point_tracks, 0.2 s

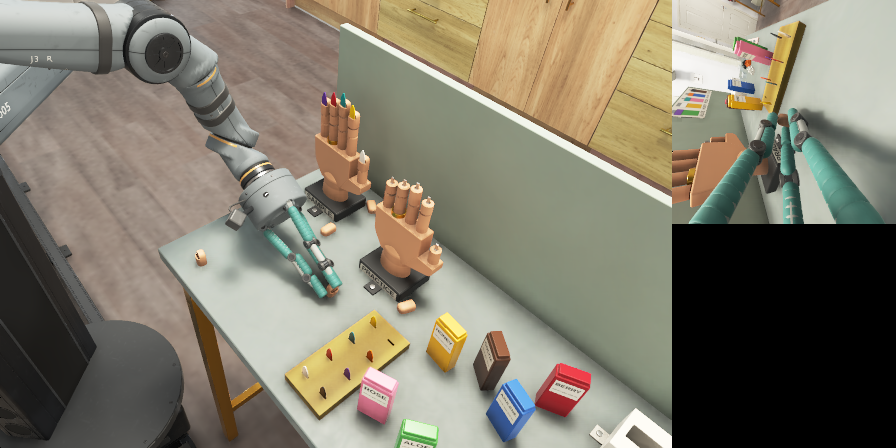R -11 96 821, 56 81 -15, -82 57 2, 20. Base. Camera 682, 4 -70 -71
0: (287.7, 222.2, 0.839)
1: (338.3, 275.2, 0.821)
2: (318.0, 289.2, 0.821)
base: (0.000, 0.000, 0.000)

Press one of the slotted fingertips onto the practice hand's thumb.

0: (287.7, 223.2, 0.841)
1: (336.3, 277.5, 0.822)
2: (319.8, 288.8, 0.823)
